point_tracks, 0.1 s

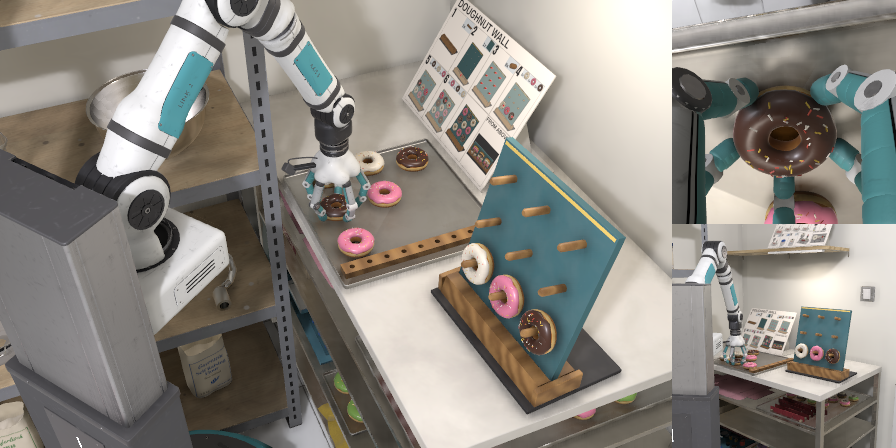R 1 -42 1745, 3 75 66, 66 -51 55, 70, tips 0 -42 147, 41 -13 147, 26 35 147, -25 35 147, -41 -13 147. Base. Camera 1146, -3 -75 -66
0: (333.7, 159.6, 1.666)
1: (321.5, 214.4, 1.721)
2: (348.8, 193.7, 1.770)
3: (0.000, -0.042, 0.147)
4: (0.041, -0.013, 0.147)
5: (0.026, 0.035, 0.147)
6: (-0.025, 0.035, 0.147)
7: (-0.041, -0.013, 0.147)
base: (0.000, 0.000, 0.000)

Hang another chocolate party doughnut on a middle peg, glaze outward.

0: (333.9, 157.5, 1.662)
1: (324.0, 210.7, 1.721)
2: (346.8, 193.6, 1.762)
3: (0.000, -0.039, 0.147)
4: (0.038, -0.013, 0.147)
5: (0.024, 0.032, 0.147)
6: (-0.024, 0.033, 0.147)
7: (-0.038, -0.012, 0.147)
